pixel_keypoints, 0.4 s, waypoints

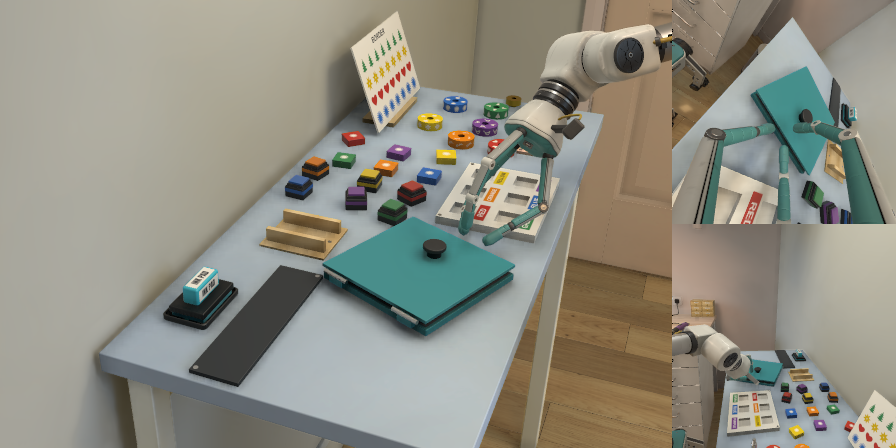R 191 6 1203, -55 82 -14, -83 -53 15, 32, tips 0 -23 200, 20 11 199, -20 11 199. Base. Camera 648, 0 -87 -50

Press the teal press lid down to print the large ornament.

R665383470639511488614492486t500509500i494497500m506497500 B500500500
